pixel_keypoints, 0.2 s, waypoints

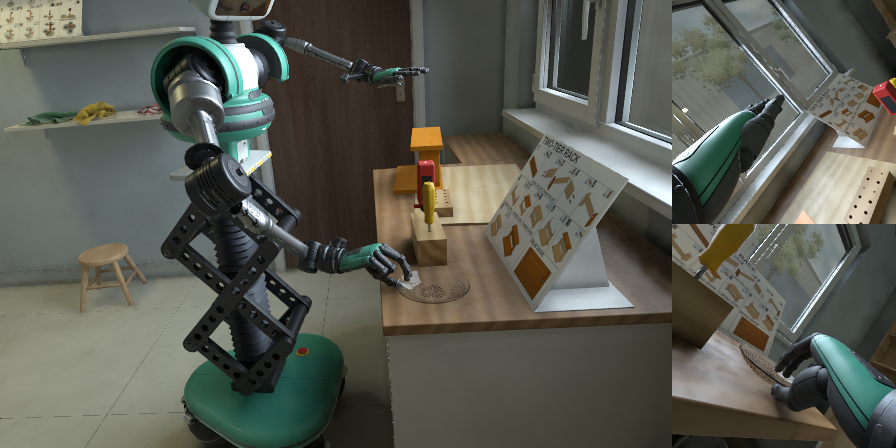R 147 123 1114, 77 63 -10, 49 -69 -53, 17, tips 15 31 125, 24 63 125, 6 62 126, -10 40 66, -22 39 60. L 219 -395 1565, 54 83 -12, -46 42 78, 29, tips 55 -104 74, 27 -144 97, 4 -153 102, -18 -145 97, -40 -123 85. Base. Camera 1291, -9 -93 -36

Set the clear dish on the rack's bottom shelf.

R523530500561587498568574502t500505500i500497500m500495500r500500499l501500500 L547267500t500500500i500500500m500500500r500500501l500501501 B500500500
